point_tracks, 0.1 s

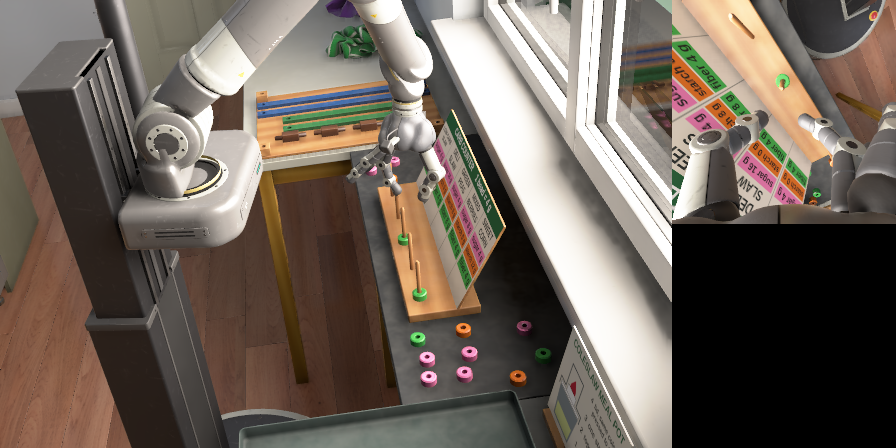R 153 -74 1762, 7 86 51, -83 -23 50, 40, tips 0 -34 176, 30 124 157, 0 30 178, -30 124 158. Camera 1083, -11 -82 -56
0: (406.9, 135.6, 1.701)
1: (420.9, 190.8, 1.747)
2: (395.8, 184.8, 1.777)
3: (0.000, -0.034, 0.176)
4: (0.030, 0.124, 0.157)
5: (0.000, 0.030, 0.178)
6: (-0.030, 0.124, 0.158)

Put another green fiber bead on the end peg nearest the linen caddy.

0: (408.3, 112.9, 1.731)
1: (421.3, 168.9, 1.771)
2: (395.2, 164.9, 1.796)
